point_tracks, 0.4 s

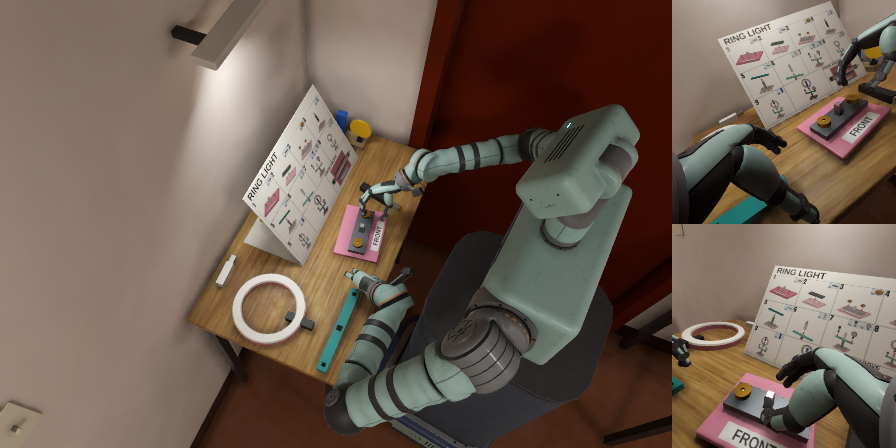R 106 -27 1469, -23 87 43, -95 -30 11, 38, tips 13 14 104, 20 65 105, 5 65 105. L 85 150 1399, 18 12 98, 90 39 -21, 76, tips 13 5 105, 20 -84 106, 6 -83 105. Base. Camera 1364, 1 -49 -87
0: (384.1, 174.3, 1.418)
1: (382.5, 216.4, 1.466)
2: (362.8, 210.2, 1.473)
3: (0.013, 0.014, 0.104)
4: (0.020, 0.065, 0.105)
5: (0.005, 0.065, 0.105)
10: (360.8, 278.4, 1.281)
11: (383.2, 286.6, 1.388)
12: (350.5, 271.7, 1.409)
13: (0.013, 0.005, 0.105)
14: (0.020, -0.084, 0.106)
15: (0.006, -0.083, 0.105)
base: (0.000, 0.000, 0.000)

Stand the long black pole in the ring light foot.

0: (382.2, 172.9, 1.414)
1: (383.4, 211.4, 1.481)
2: (363.4, 208.5, 1.477)
4: (0.020, 0.064, 0.105)
5: (0.005, 0.065, 0.106)
10: (360.8, 278.4, 1.282)
11: (383.2, 286.6, 1.388)
12: (350.5, 271.7, 1.409)
13: (0.012, 0.005, 0.105)
15: (0.005, -0.083, 0.106)
